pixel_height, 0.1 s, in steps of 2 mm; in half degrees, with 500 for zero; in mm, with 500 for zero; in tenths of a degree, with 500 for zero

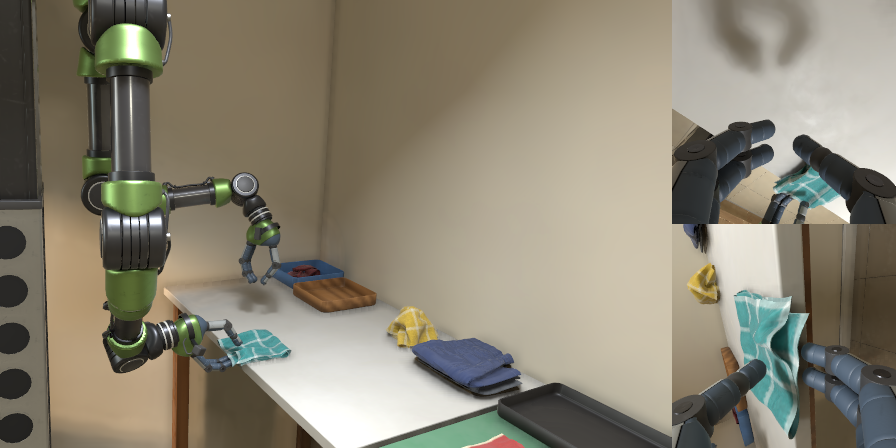R -201 566 1275, 73 48 48, -41 88 -26, 29, tips 0 -24 146, 12 23 147, -12 23 147. L -173 465 1516, -6 98 -17, 95 0 -32, 15, tips 0 16 145, 12 -16 147, -12 -15 147. Base. Camera 1376, 1 20 98, 100 -6 0

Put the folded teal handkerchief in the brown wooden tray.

R232350405503500496500t500500500i500500500m500500500 L258277456500500500501t500500500i500500500m500500500 B500500500
